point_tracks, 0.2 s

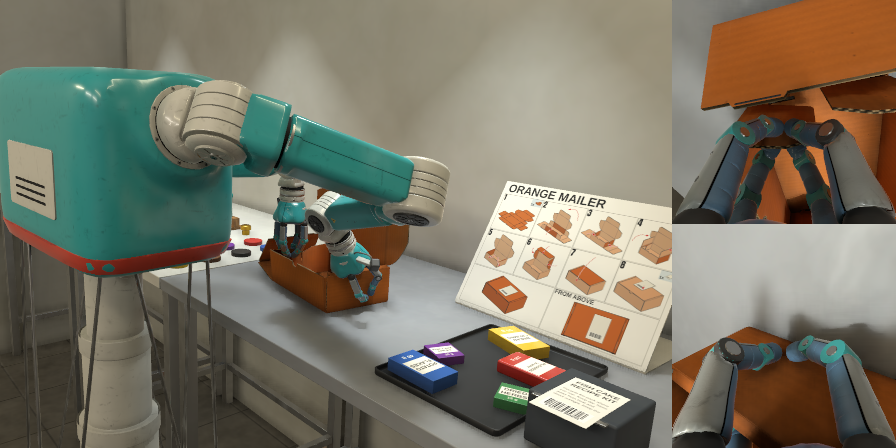R 62 149 1294, 37 80 48, -93 28 25, 12, tips 0 -12 120, 12 0 120, 0 13 120, -11 0 120. L -110 68 1441, -5 98 21, 42 -17 89, 6, tips 0 10 123, 10 0 124, 0 -10 123, -10 0 124. Base. Camera 448, 4 -98 -21
0: (343.6, 249.1, 1.236)
1: (370.7, 290.4, 1.290)
2: (356.7, 294.1, 1.298)
3: (0.000, -0.012, 0.120)
4: (0.012, 0.000, 0.120)
5: (0.000, 0.013, 0.120)
6: (-0.011, 0.000, 0.120)
10: (290.8, 202.0, 1.416)
11: (291.7, 250.0, 1.453)
12: (286.4, 252.4, 1.430)
13: (0.000, 0.010, 0.123)
14: (0.010, 0.000, 0.124)
15: (0.000, -0.010, 0.123)
16: (-0.010, 0.000, 0.124)
base: (0.000, 0.000, 0.000)

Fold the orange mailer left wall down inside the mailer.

0: (343.3, 249.3, 1.237)
1: (368.1, 291.3, 1.292)
2: (359.2, 293.7, 1.297)
3: (0.000, 0.012, 0.101)
4: (-0.022, 0.000, 0.088)
5: (0.000, -0.020, 0.090)
6: (0.022, 0.000, 0.088)
10: (290.0, 201.7, 1.422)
11: (289.6, 249.6, 1.457)
12: (286.7, 251.6, 1.439)
13: (0.000, 0.008, 0.122)
14: (0.007, 0.000, 0.122)
15: (0.000, -0.007, 0.122)
16: (-0.009, 0.000, 0.123)
